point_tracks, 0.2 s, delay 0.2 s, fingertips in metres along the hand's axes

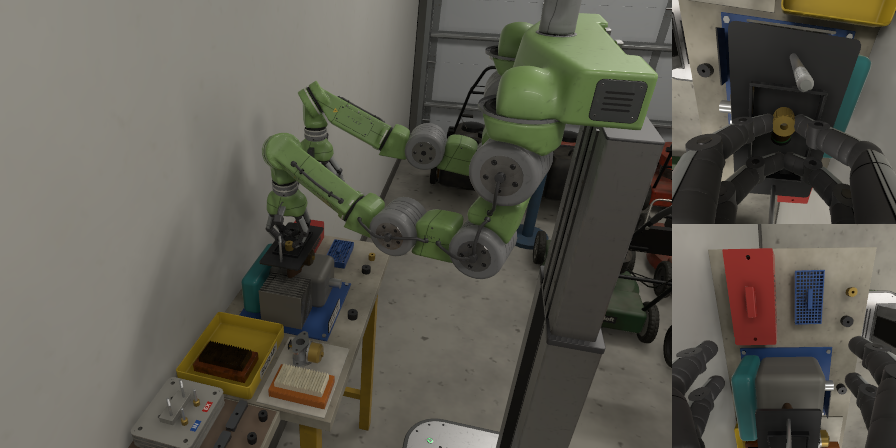R -55 -102 1457, -1 86 51, 97 14 -22, 115, tips 18 -66 147, 18 65 147, -18 66 147, -18 -66 147. L -113 35 1292, 2 77 64, -98 -10 15, 12, tips 19 14 146, 18 -15 146, -18 -5 143, -18 6 143. Base. Camera 1771, 0 -86 -51
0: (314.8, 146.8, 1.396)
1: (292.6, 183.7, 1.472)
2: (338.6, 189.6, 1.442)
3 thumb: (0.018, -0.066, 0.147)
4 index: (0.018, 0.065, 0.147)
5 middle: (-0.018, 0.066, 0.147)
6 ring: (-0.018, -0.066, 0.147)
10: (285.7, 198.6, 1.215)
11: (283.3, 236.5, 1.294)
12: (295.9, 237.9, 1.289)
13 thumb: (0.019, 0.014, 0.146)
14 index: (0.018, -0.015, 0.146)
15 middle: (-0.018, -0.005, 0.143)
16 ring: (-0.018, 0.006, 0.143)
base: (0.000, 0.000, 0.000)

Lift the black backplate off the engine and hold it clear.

0: (314.8, 146.7, 1.396)
1: (292.5, 183.7, 1.472)
2: (338.7, 189.6, 1.442)
10: (286.1, 198.7, 1.216)
11: (285.0, 237.0, 1.293)
12: (293.0, 237.3, 1.292)
13 thumb: (0.019, -0.004, 0.138)
14 index: (0.018, 0.011, 0.134)
15 middle: (-0.018, 0.011, 0.134)
16 ring: (-0.018, -0.009, 0.135)
